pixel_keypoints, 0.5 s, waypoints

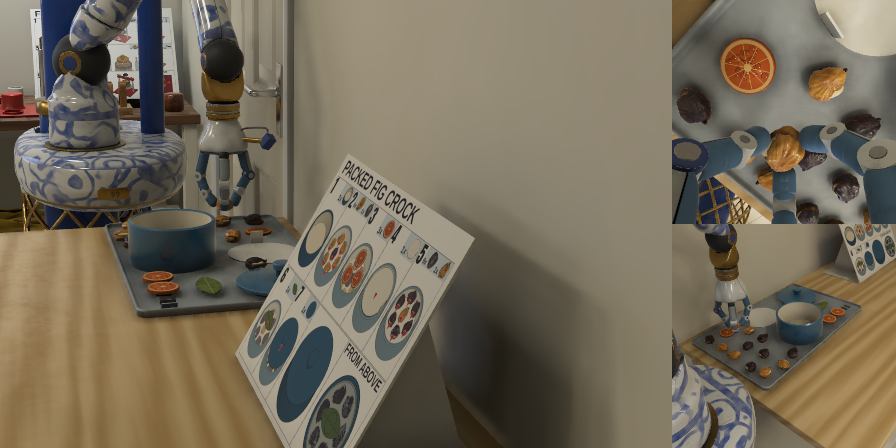R -202 -43 2025, -1 97 25, -81 14 -58, 25, tips 0 -20 147, 18 10 146, -18 11 146. Base. Camera 1341, 1 -97 -25

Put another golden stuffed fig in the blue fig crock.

R362340450371442450356445452t500505498i494497498m506497498 B500500500
